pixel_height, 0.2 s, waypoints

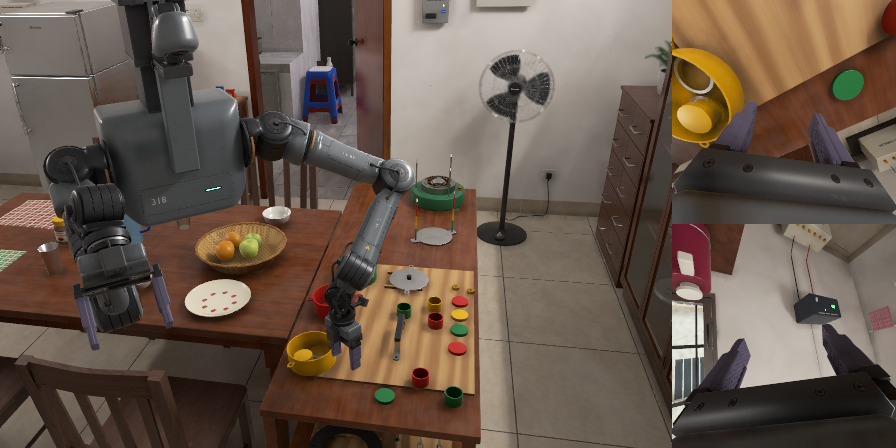R -316 523 697, 35 62 -70, 89 0 45, 94. L -10 1051 1250, 4 100 -1, 64 -3 -77, 68. Base. Camera 1144, -2 46 89, 100 3 0

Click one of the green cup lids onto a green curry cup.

R130328621 L362364088501501502500 B500500500
